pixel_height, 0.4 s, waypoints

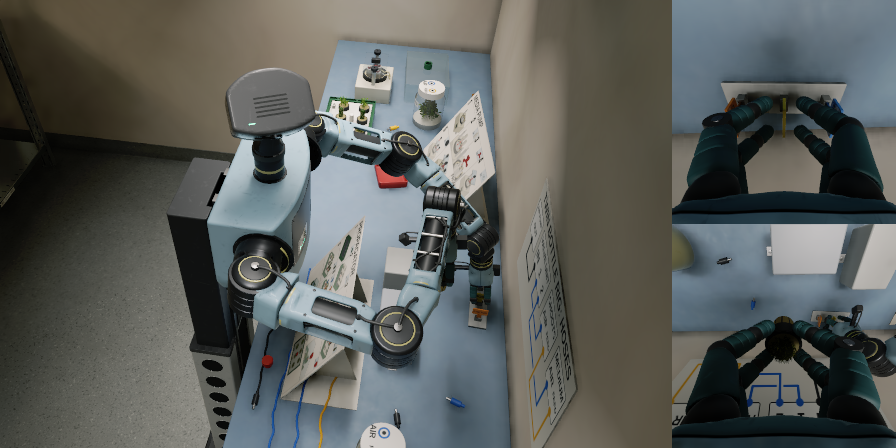R 264 1078 904, 14 99 -1, 14 0 99, 17, tips 19 -17 131, 19 17 130, -19 18 131, -19 -20 131. L 437 1373 1079, 17 98 -3, 20 -1 98, 23, tips 19 20 131, 19 -19 131, -19 -20 131, -19 20 131. Base. Camera 1425, 2 71 70, 100 -2 0

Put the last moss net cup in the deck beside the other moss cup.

R441273347500500500485t499509497i500487495m500483494r500516495 L480294052500500500488t500493500i500507500m500506500r500493500 B500500500
